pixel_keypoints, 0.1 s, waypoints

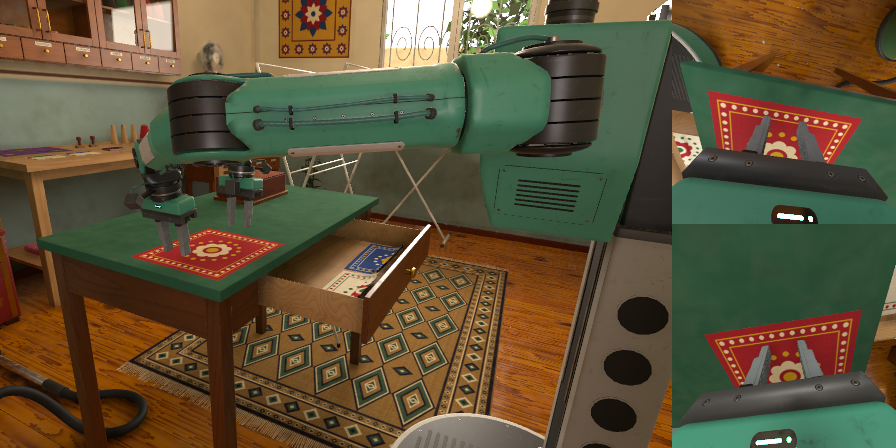R -261 -6 1070, -9 98 18, 91 15 -38, 40. L -352 52 878, 2 91 41, -91 -15 39, 40. Base. Camera 1148, 4 -95 -29

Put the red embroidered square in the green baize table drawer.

R405431501394495502412499502 L330461502331533502351540501 B501500500
